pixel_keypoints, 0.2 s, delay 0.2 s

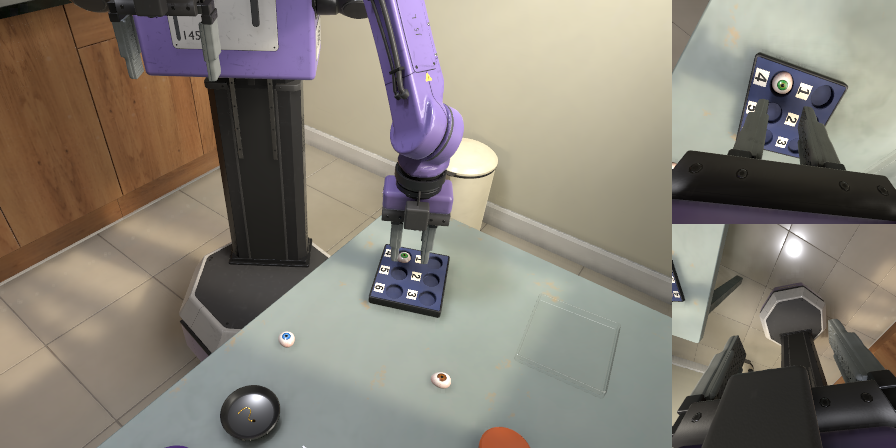R -213 -207 665, -1 77 63, -100 -4 3, 94. L 114 42 778, -1 78 63, 99 9 -10, 35. Camera 1331, 1 -77 -63

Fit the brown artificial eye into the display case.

R319129500 L603513379613618387569611388
